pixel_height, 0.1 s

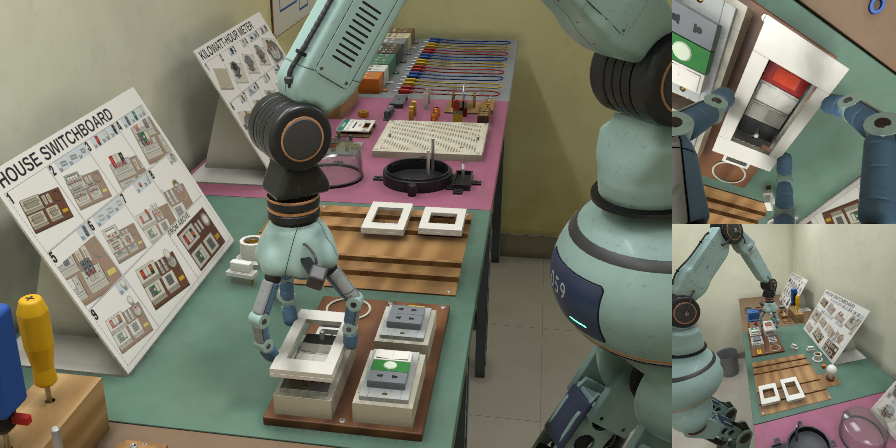R -58 535 932, 1 100 -1, -97 1 23, 87, tips 0 -59 148, 40 24 147, -42 25 147. Base. Camera 611, -1 39 92, 100 3 0

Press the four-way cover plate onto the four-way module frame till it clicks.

R300341065500500500485t500510500i497496500m507491499 B500500500
